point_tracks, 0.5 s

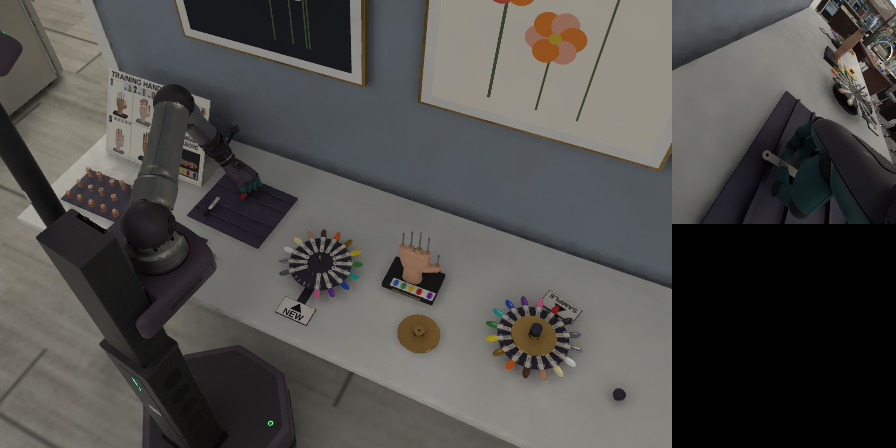R -288 -114 2024, 3 63 77, 88 34 -32, 0, tips 18 35 106, 19 57 107, 7 44 69, -10 40 61, -21 39 55. Base. Camera 1501, -4 -63 -78
0: (243.8, 163.7, 1.931)
1: (246.6, 188.1, 2.027)
2: (251.7, 190.1, 2.021)
3: (0.018, 0.035, 0.106)
4: (0.019, 0.057, 0.107)
5: (0.007, 0.044, 0.069)
6: (-0.010, 0.040, 0.061)
7: (-0.021, 0.039, 0.055)
base: (0.000, 0.000, 0.000)

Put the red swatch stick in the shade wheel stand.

0: (242.9, 160.1, 1.917)
1: (245.8, 184.8, 2.013)
2: (250.9, 186.7, 2.007)
3: (0.019, 0.039, 0.104)
4: (0.020, 0.053, 0.105)
5: (0.007, 0.044, 0.063)
6: (-0.010, 0.041, 0.057)
7: (-0.021, 0.040, 0.052)
